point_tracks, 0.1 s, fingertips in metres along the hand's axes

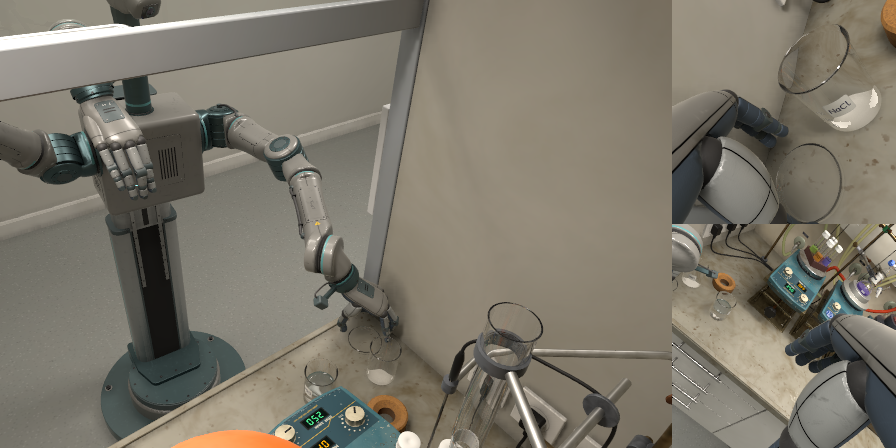R -353 -85 908, -8 80 59, 70 47 -54, 93, tips 15 -10 122, 21 103 119, 4 105 123, -13 105 119, -28 101 98. L 65 230 1129, -7 76 64, -99 -14 6, 81, tips 15 1 122, 24 -95 122, 6 -95 123, -8 -31 77, -18 -32 68. Camera 1784, 8 -80 -59
0: (120.4, 109.4, 0.837)
1: (115.7, 160.7, 0.938)
2: (147.9, 187.9, 0.877)
3 thumb: (0.015, -0.010, 0.122)
4 index: (0.021, 0.103, 0.119)
5 middle: (0.004, 0.105, 0.123)
6 ring: (-0.013, 0.105, 0.119)
7 little: (-0.028, 0.101, 0.098)
10: (371.7, 291.9, 1.052)
11: (342.1, 325.9, 1.132)
12: (388.5, 333.2, 1.126)
13 thumb: (0.015, 0.001, 0.122)
14 index: (0.024, -0.095, 0.122)
15 middle: (0.006, -0.095, 0.123)
16 ring: (-0.008, -0.031, 0.077)
17 little: (-0.018, -0.032, 0.068)

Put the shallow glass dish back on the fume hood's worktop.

0: (120.3, 109.3, 0.837)
1: (115.6, 160.5, 0.938)
2: (147.8, 187.8, 0.877)
10: (372.5, 277.7, 1.032)
11: (342.2, 313.3, 1.112)
12: (389.5, 320.6, 1.106)
16 ring: (-0.008, -0.031, 0.078)
17 little: (-0.018, -0.032, 0.070)
